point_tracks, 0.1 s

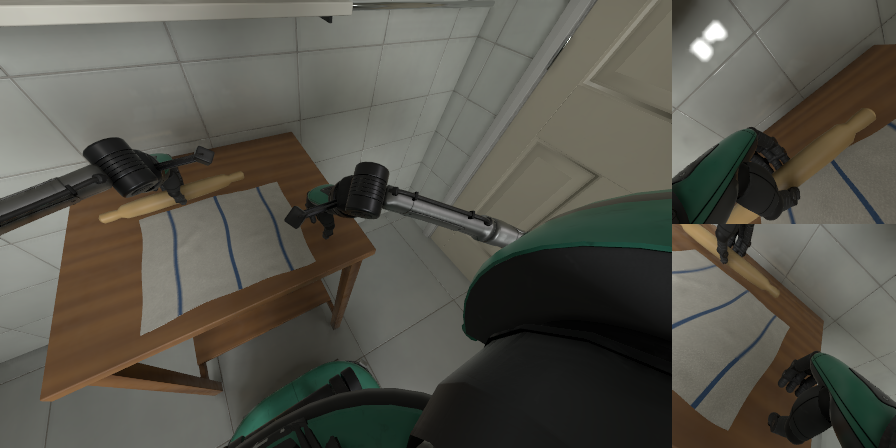R -34 4 529, -8 61 79, -48 -71 51, 36, tips 15 22 124, 21 72 125, 4 73 125, -12 73 122, -28 75 109. L -358 -73 536, -15 48 86, 45 81 -37, 30, tips 16 -24 124, 21 -69 125, 4 -68 125, -12 -67 121, -27 -66 109. Base. Camera 475, 8 -61 -79
0: (321.4, 185.6, 0.435)
1: (325.4, 233.9, 0.515)
2: (314.4, 216.2, 0.543)
3: (0.015, 0.022, 0.124)
4: (0.021, 0.072, 0.125)
5: (0.004, 0.073, 0.125)
6: (-0.012, 0.073, 0.122)
7: (-0.028, 0.075, 0.109)
10: (151.1, 152.2, 0.433)
11: (180.7, 199.6, 0.527)
12: (176.3, 183.0, 0.545)
13: (0.016, -0.024, 0.124)
14: (0.021, -0.069, 0.125)
15: (0.004, -0.068, 0.125)
16: (-0.012, -0.067, 0.121)
17: (-0.027, -0.066, 0.109)
base: (0.000, 0.000, 0.000)

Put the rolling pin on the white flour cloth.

0: (321.4, 185.5, 0.434)
1: (325.5, 233.9, 0.515)
2: (314.4, 216.1, 0.543)
10: (167.9, 161.7, 0.419)
11: (194.9, 208.2, 0.512)
12: (191.9, 196.5, 0.527)
13: (0.016, -0.049, 0.116)
14: (0.021, -0.054, 0.121)
15: (0.004, -0.061, 0.123)
16: (-0.012, -0.064, 0.120)
